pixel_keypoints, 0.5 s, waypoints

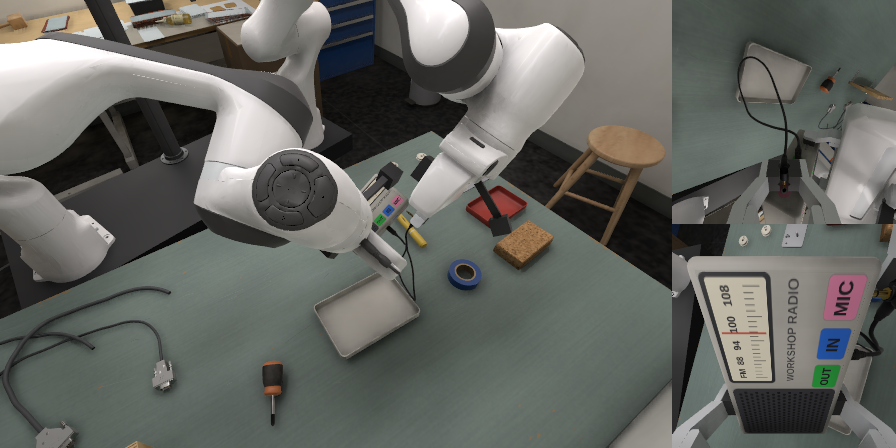R 31 9 552, 24 14 96, 71 65 -27, 70. L 135 -10 536, -50 73 46, -50 19 -85, 7. Camera 1399, -5 -66 -75

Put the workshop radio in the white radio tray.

R501491499500484497536532501 L631392504578486510582483499
